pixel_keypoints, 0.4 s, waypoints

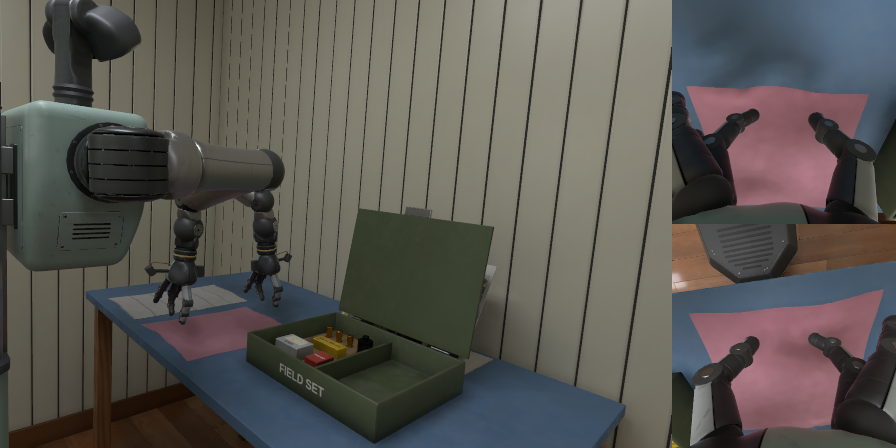R -428 241 1165, -15 99 4, -65 -13 74, 57, tips 0 -39 145, 23 102 129, 0 36 147, -23 102 129. L -212 234 1356, 1 99 17, 67 12 -74, 57, tips 0 38 145, 23 -103 129, 0 -37 146, -23 -100 131. Base. Camera 1266, 7 -99 -11

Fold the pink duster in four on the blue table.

R347596505348668502336654506t500499500i500500500m500501500r500500500 L427579504436639501421628505t500501500i500500500m500499500r500497497 B500500500
